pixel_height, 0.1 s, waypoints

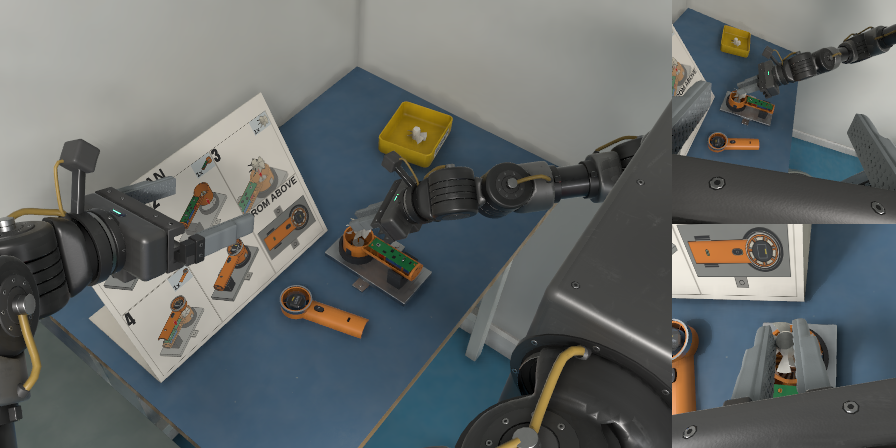R 48 932 782, -67 67 31, 41 0 91, 16. L -141 550 481, 61 38 70, 79 -17 -59, 110. Camera 1030, 0 77 64, 100 0 0

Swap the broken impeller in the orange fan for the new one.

R359222091500500500485 L202205480
